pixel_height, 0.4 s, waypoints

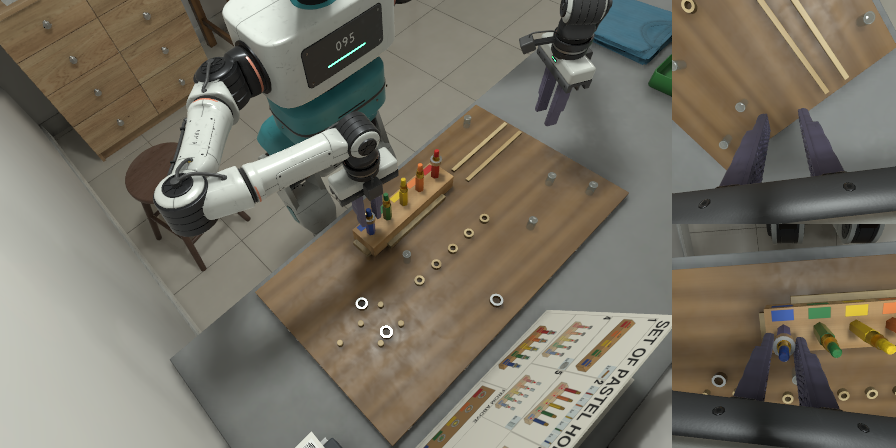R -43 844 540, 0 100 0, 87 0 50, 26. L 362 796 746, 0 100 0, -21 0 98, 36. Base. Camera 970, -11 84 53, 99 14 0

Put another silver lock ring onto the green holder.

R368215126500529500515 L546112174 B500500500
